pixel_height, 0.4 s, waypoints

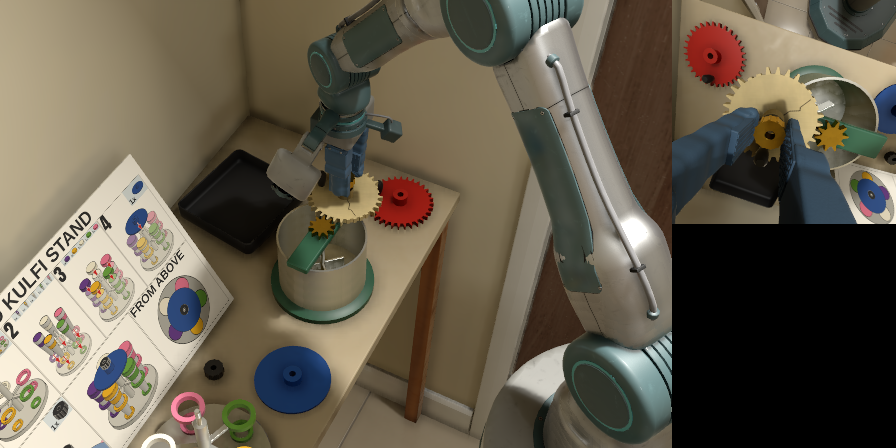R 10 1057 974, -1 100 1, -46 0 -89, 26. Camera 1234, 0 76 65, 100 0 0

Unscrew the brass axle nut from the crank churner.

R347184177500391498474
